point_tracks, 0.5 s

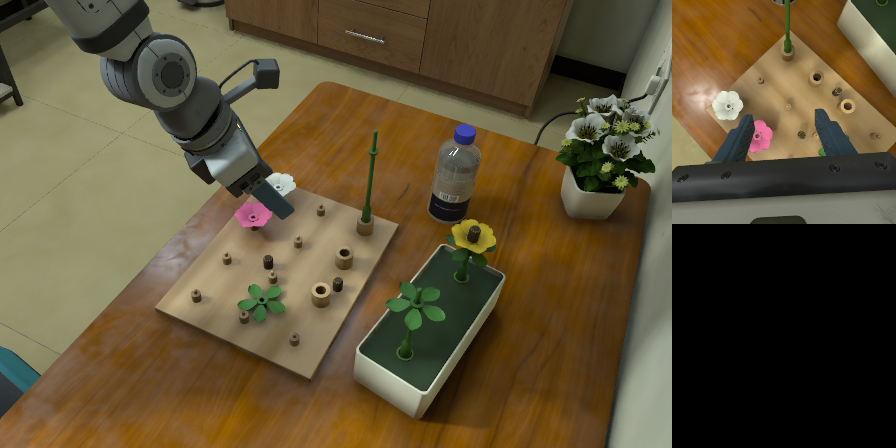R -80 -43 745, 44 46 77, 41 66 -63, 66. Camera 631, 4 -69 -72
0: (212.8, 131.6, 0.653)
1: (259.4, 167.1, 0.773)
2: (282.9, 210.3, 0.718)

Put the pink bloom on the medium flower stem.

0: (198.8, 151.4, 0.706)
1: (234.8, 178.1, 0.830)
2: (265.9, 215.9, 0.782)
